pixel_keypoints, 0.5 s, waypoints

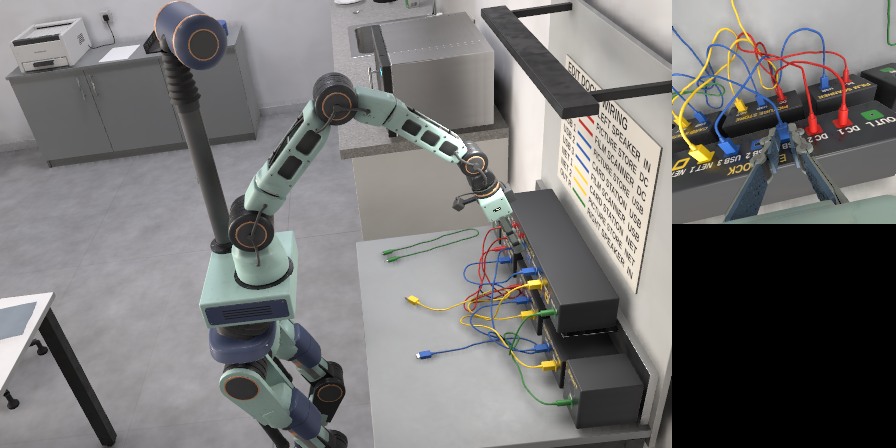R 454 47 1573, 51 70 49, -2 -56 83, 17. Base. Camera 1160, -13 -82 -55

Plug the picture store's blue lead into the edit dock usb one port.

R659475500680535496674518504 B500500500
